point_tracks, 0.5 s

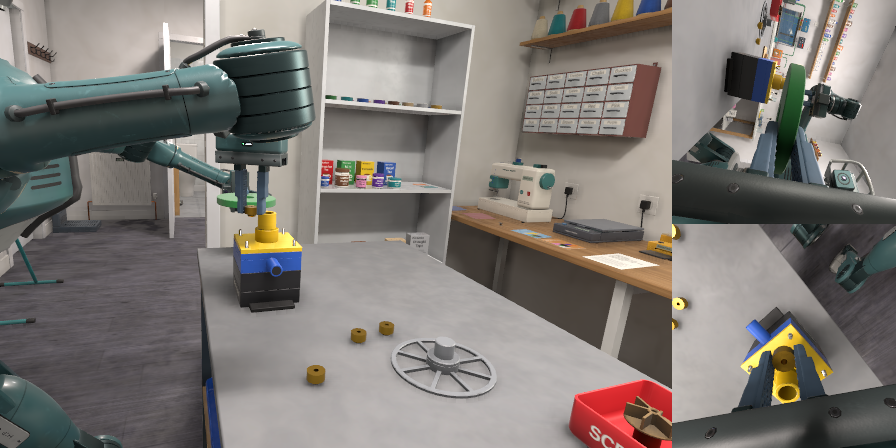R -145 -30 711, -5 97 22, -99 -8 12, 23. L -233 -69 1048, 34 22 -91, 7 -97 -21, 16. Base. Camera 323, 6 -97 -22
0: (251.4, 134.5, 0.685)
1: (262.8, 206.6, 0.709)
2: (238.7, 204.6, 0.714)
10: (237.1, 188.9, 1.157)
11: (243.2, 188.9, 1.044)
12: (242.9, 202.9, 1.052)
base: (0.000, 0.000, 0.000)

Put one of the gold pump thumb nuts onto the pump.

0: (247.4, 140.6, 0.691)
1: (252.1, 211.3, 0.717)
2: (240.6, 210.6, 0.717)
10: (237.1, 189.0, 1.157)
11: (243.3, 189.4, 1.044)
12: (243.0, 202.5, 1.051)
